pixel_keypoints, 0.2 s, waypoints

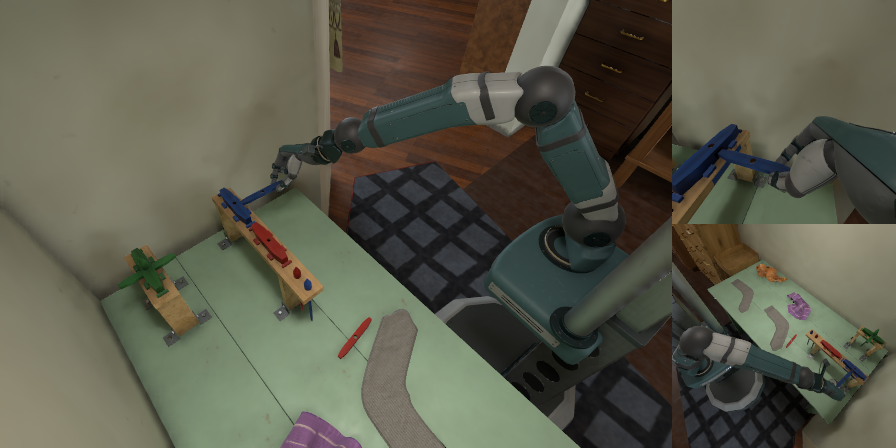R -145 -100 937, -51 78 37, -57 -63 53, 4, tips 15 33 124, 16 58 125, 7 45 62. Base. Camera 854, 0 -62 -78

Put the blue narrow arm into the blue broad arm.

R461376498440441500437436496t501514496i502487495m500499501
